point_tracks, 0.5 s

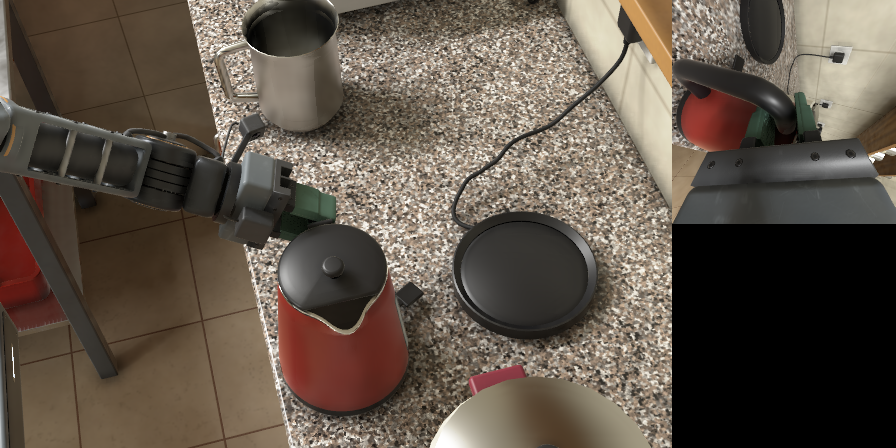R -19 -5 1179, 93 27 26, 37 -64 -67, 27. Camera 1121, -8 -59 -80
0: (217.0, 189.4, 1.148)
1: (310.7, 231.5, 1.195)
2: (325.7, 204.9, 1.163)

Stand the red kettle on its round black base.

0: (214.5, 175.7, 1.133)
1: (315.8, 209.2, 1.166)
2: (321.5, 196.8, 1.152)
